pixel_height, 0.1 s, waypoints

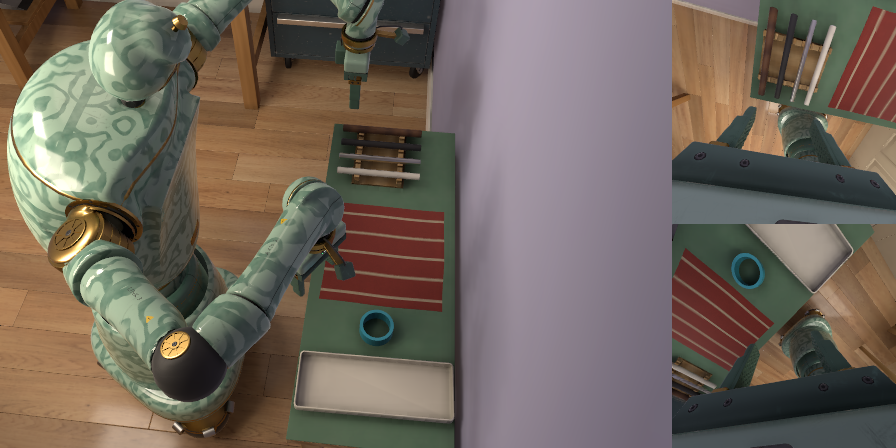R -35 953 559, -1 100 3, -65 2 -76, 73. L 46 925 995, -1 100 1, -11 0 -99, 75. Base. Camera 1133, 0 82 57, 100 0 0

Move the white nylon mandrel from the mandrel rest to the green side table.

R312291148502547502475 L366117154499501499477 B500500500
